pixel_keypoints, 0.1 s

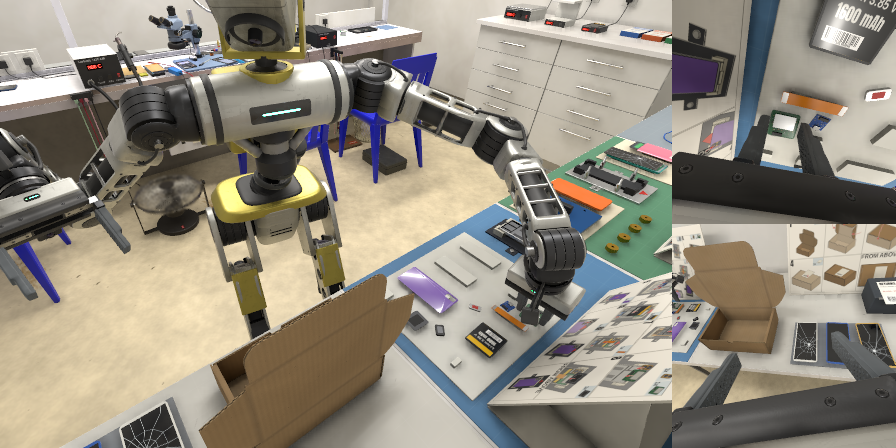R -351 56 507, 65 75 -11, -62 44 -65, 110. L 382 169 719, 22 63 75, -65 -48 59, 35. Base. Camera 609, 0 -79 -62

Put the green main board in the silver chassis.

L705585511680619509707645510 B500500500
